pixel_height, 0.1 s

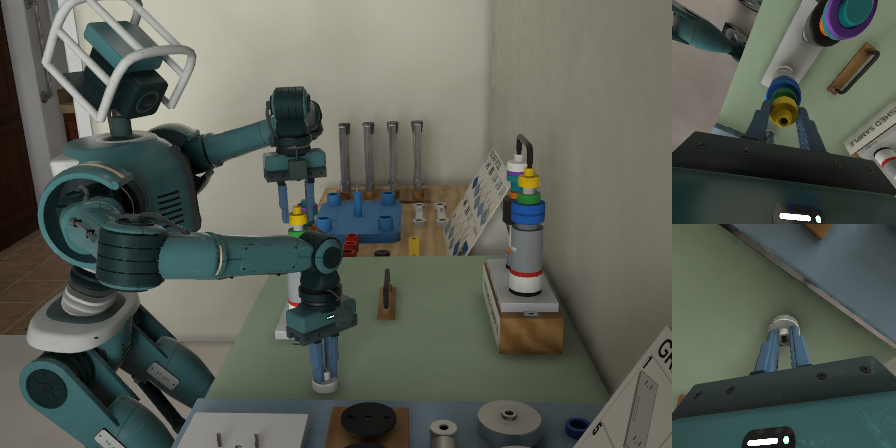R -45 567 1018, 0 100 0, -78 0 -63, 16. L -90 362 1249, 0 100 0, 98 0 22, 35. Base. Camera 596, -1 29 96, 100 5 0

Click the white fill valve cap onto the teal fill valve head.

R324370029500500500484 L297214233500501500494 B500500500
